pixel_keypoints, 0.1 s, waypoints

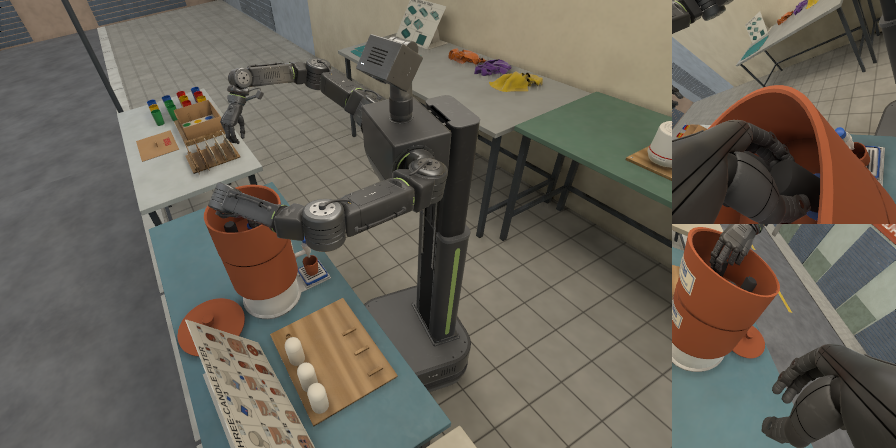R -344 -305 1414, 11 74 66, -48 62 -61, 22, tips 13 22 105, 20 57 105, 5 56 105, -8 34 56, -18 33 50. L -232 3 1196, 11 74 66, -20 67 -72, 30, tips 15 -18 104, 21 -61 105, 5 -61 104, -9 -36 47, -18 -35 43. Base. Camera 1858, -11 -74 -66

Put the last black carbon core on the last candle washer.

R393324499408366502398376497t500498499i500500500r500500500l500500499 L412453501425509498421491504t499502500i500497500m500497500r501501501l500500500 B500500500
